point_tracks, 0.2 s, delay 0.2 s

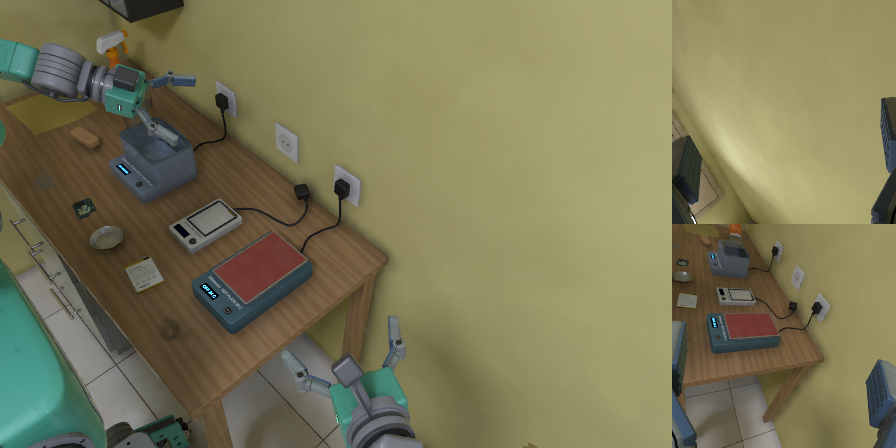R 5 142 631, -28 -50 82, 95 -27 16, 116. L -272 -208 928, 93 25 28, 11 -89 44, 116. Base. Camera 965, 6 -68 -73
0: (372.2, 415.2, 0.533)
1: (286.6, 354.0, 0.620)
2: (390.1, 320.6, 0.642)
10: (117.8, 88.6, 0.895)
11: (194.8, 81.2, 0.958)
12: (177.3, 139.9, 0.898)
base: (0.000, 0.000, 0.000)

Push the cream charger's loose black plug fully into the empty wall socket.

0: (372.1, 414.3, 0.533)
1: (286.6, 353.3, 0.620)
2: (389.9, 319.9, 0.642)
10: (117.7, 88.6, 0.895)
11: (194.7, 81.1, 0.959)
12: (177.2, 139.8, 0.898)
base: (0.002, 0.028, -0.158)
